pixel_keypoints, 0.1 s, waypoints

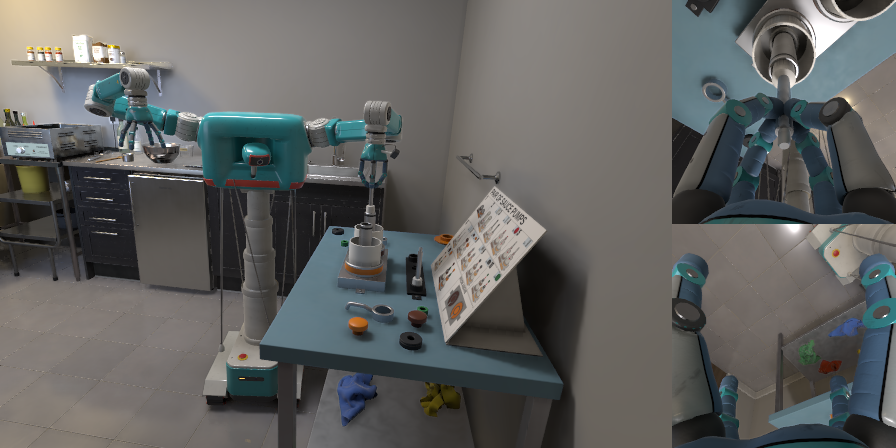R -670 -275 1351, -3 96 29, 100 3 1, 126, tips 0 -73 123, 72 0 123, 0 72 123, -72 0 123. L 112 -123 1215, -5 95 30, -14 29 -95, 6, tips 0 9 122, 9 0 122, 0 -11 123, -11 0 122. Base. Camera 500, 4 -95 -29

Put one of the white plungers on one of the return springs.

R303326499286379499328381500 L537388504535447507535445499t500481487i472499479m499530477r529499478 B500500500
